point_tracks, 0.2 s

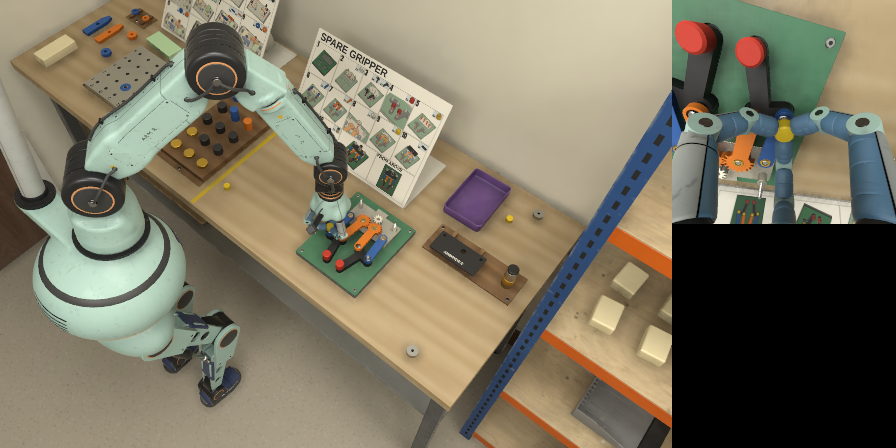R -14 11 1527, -1 56 83, -54 -70 46, 13, tips 0 -14 131, 13 8 132, -12 7 132. Base. Camera 1322, 0 -55 -83
0: (329.4, 198.7, 1.428)
1: (332.9, 232.1, 1.520)
2: (325.7, 222.7, 1.535)
3: (0.000, -0.014, 0.131)
4: (0.013, 0.008, 0.132)
5: (-0.012, 0.007, 0.132)
base: (0.000, 0.000, 0.000)

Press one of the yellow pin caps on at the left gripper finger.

0: (329.5, 200.4, 1.431)
1: (330.9, 232.0, 1.526)
2: (327.7, 225.7, 1.536)
3: (0.000, -0.004, 0.125)
4: (-0.001, -0.001, 0.121)
5: (0.003, 0.001, 0.121)
